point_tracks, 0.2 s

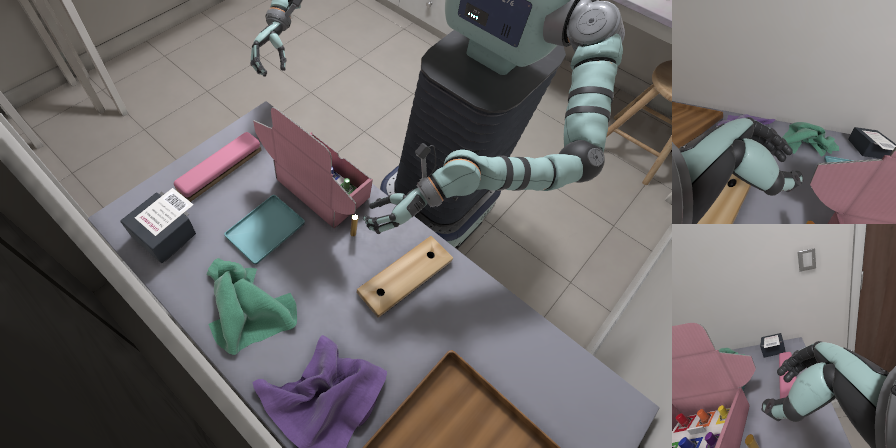R -159 -393 1138, 30 95 10, -92 31 -22, 35, tips 13 16 104, 18 63 105, 4 64 105. L 75 -24 960, -79 5 61, 34 -80 50, 24, tips 13 -21 104, 18 -57 105, 4 -58 105. Base. Camera 988, 3 -51 -86
0: (257.3, 20.2, 1.125)
1: (282.6, 64.9, 1.144)
2: (261.8, 70.1, 1.132)
3: (0.013, 0.016, 0.104)
4: (0.018, 0.063, 0.105)
5: (0.004, 0.064, 0.105)
10: (421.2, 207.7, 0.886)
11: (373.3, 203.6, 0.970)
12: (367.2, 219.8, 0.949)
13: (0.013, -0.021, 0.104)
14: (0.018, -0.057, 0.105)
15: (0.004, -0.058, 0.105)
base: (0.000, 0.000, 0.000)

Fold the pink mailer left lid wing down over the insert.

0: (246.7, 35.0, 1.112)
1: (270.7, 80.5, 1.130)
2: (252.7, 85.0, 1.119)
3: (0.013, 0.018, 0.104)
4: (0.018, 0.060, 0.105)
5: (0.004, 0.061, 0.105)
10: (421.1, 207.9, 0.886)
11: (373.2, 203.9, 0.970)
12: (367.1, 220.0, 0.949)
15: (0.004, -0.057, 0.105)
